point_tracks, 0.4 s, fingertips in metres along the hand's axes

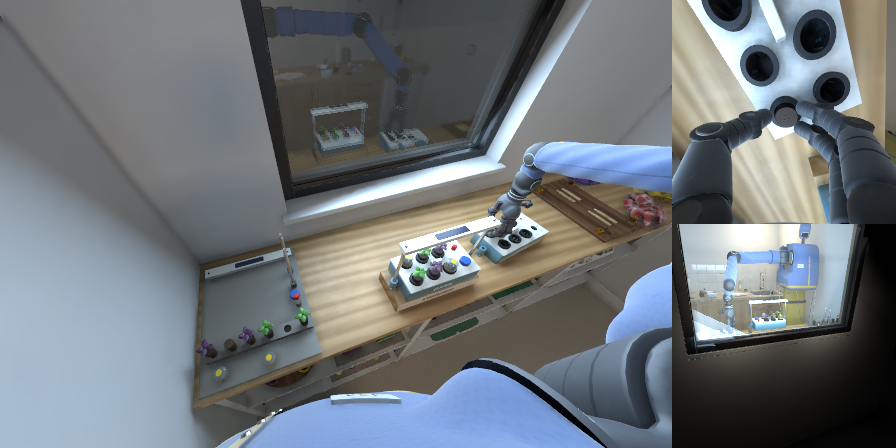R 690 20 1031, 0 69 72, -6 72 -69, 29, tips 0 -27 176, 15 25 178, -15 25 178. Base. Camera 887, -1 -68 -74
0: (506.0, 207.5, 0.944)
1: (489.4, 223.5, 1.048)
2: (493.9, 231.8, 1.014)
3 thumb: (0.000, -0.027, 0.176)
4 index: (0.015, 0.025, 0.178)
5 middle: (-0.015, 0.025, 0.178)
base: (0.000, 0.000, 0.000)

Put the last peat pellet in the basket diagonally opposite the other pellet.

0: (503.8, 201.5, 0.921)
1: (486.7, 218.0, 1.027)
2: (491.8, 227.4, 0.988)
3 thumb: (0.000, -0.029, 0.176)
4 index: (0.015, 0.029, 0.178)
5 middle: (-0.015, 0.029, 0.178)
